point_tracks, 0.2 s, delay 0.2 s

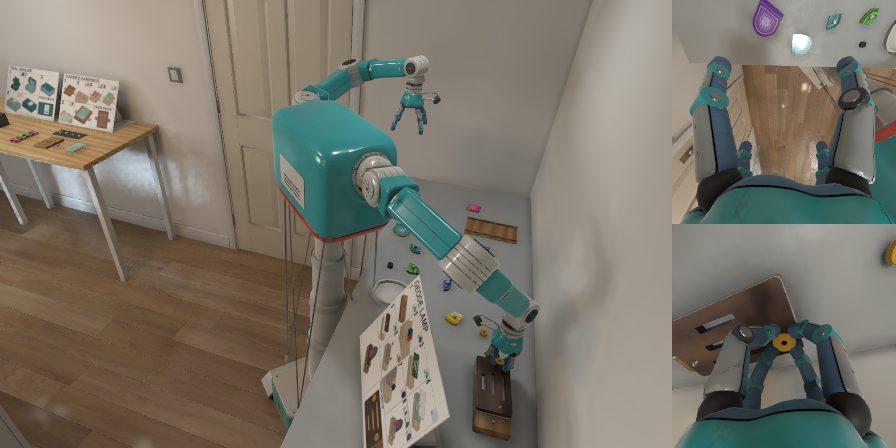R 457 383 1207, -2 82 57, 99 -6 13, 17, tips 0 -15 123, 15 0 122, 0 16 123, -16 0 122. L 278 -376 1635, -2 82 57, 45 52 -73, 126, tips 0 73 123, 73 0 123, 0 -73 123, -73 0 123. Base. Camera 1058, 2 -82 -57
0: (509.6, 331.2, 1.138)
1: (492.4, 360.9, 1.205)
2: (504.9, 359.5, 1.210)
3: (0.000, -0.015, 0.123)
4: (0.015, 0.000, 0.122)
5: (0.000, 0.016, 0.123)
6: (-0.016, 0.000, 0.122)
10: (412.3, 92.3, 1.567)
11: (419.8, 130.7, 1.582)
12: (397.6, 117.3, 1.689)
13: (0.000, 0.073, 0.123)
14: (0.073, 0.000, 0.123)
15: (0.000, -0.073, 0.123)
16: (-0.073, 0.000, 0.123)
base: (0.000, 0.000, 0.000)

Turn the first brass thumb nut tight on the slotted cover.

0: (509.9, 331.0, 1.138)
1: (494.7, 358.9, 1.209)
2: (503.2, 360.9, 1.204)
3: (0.000, 0.003, 0.113)
4: (-0.008, 0.000, 0.108)
5: (0.000, -0.009, 0.107)
6: (0.006, 0.000, 0.109)
10: (412.2, 92.3, 1.567)
11: (419.8, 130.7, 1.582)
12: (397.6, 117.3, 1.689)
